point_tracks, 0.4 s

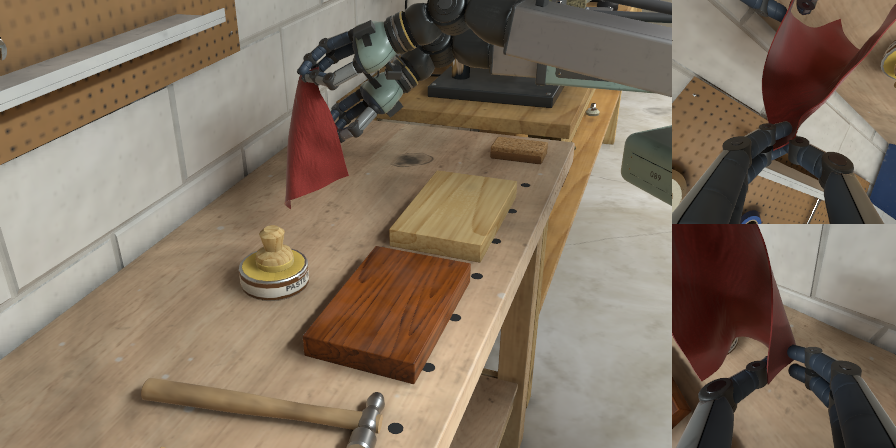R -9 -158 1267, -77 63 10, -26 -45 85, 10, tips 0 -15 145, 12 12 147, -12 12 147. L -42 -241 1145, -87 31 39, 4 82 -57, 0, tips 0 2 144, 12 0 147, -12 -2 146. Camera 615, -5 -88 -47
0: (382.3, 90.6, 1.256)
1: (332.4, 137.4, 1.254)
2: (328.1, 131.6, 1.280)
3: (0.000, -0.015, 0.145)
4: (0.012, 0.012, 0.147)
5: (-0.012, 0.012, 0.147)
10: (375.6, 43.3, 1.098)
11: (309.3, 78.0, 1.139)
12: (309.1, 69.3, 1.150)
13: (0.000, 0.002, 0.144)
14: (0.012, 0.000, 0.147)
15: (-0.012, -0.002, 0.146)

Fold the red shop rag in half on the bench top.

0: (382.3, 90.6, 1.256)
1: (331.7, 136.5, 1.258)
2: (328.7, 132.5, 1.276)
3: (0.000, -0.007, 0.145)
4: (0.012, 0.003, 0.146)
5: (-0.012, 0.003, 0.146)
10: (375.6, 43.2, 1.098)
11: (309.4, 77.9, 1.139)
12: (309.1, 69.2, 1.150)
13: (0.000, -0.010, 0.137)
14: (0.012, 0.011, 0.141)
15: (-0.012, 0.007, 0.141)
